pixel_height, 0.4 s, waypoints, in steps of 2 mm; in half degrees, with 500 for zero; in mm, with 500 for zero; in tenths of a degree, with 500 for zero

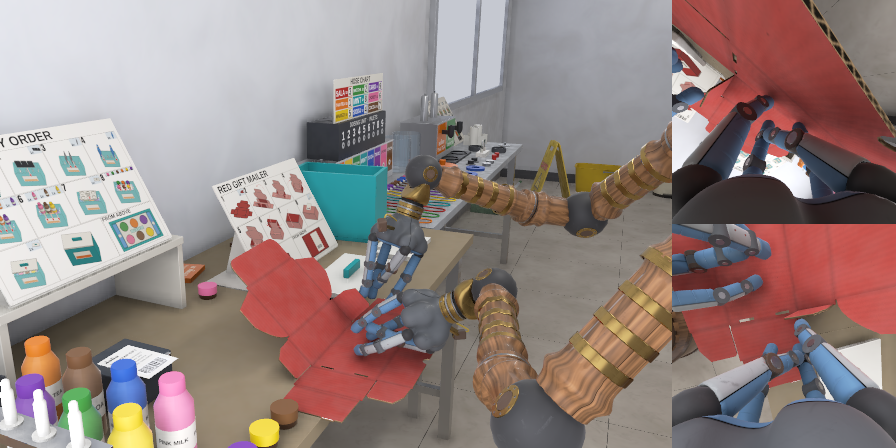R 98 546 1301, -35 91 -23, -24 15 96, 0, tips 0 27 161, 30 5 190, -1 36 190, -32 4 190. L 76 599 1163, -77 54 34, 50 84 -23, 0, tips 0 -29 159, 30 -5 188, -1 -37 191, -37 -4 186. Base. Camera 1377, 0 29 96, 100 0 0

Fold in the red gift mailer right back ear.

R381289416503497502500t500501499i503500501m500498499r500500500 L371344385498499495500t500500500i495510499m500502499r491531501 B500500500
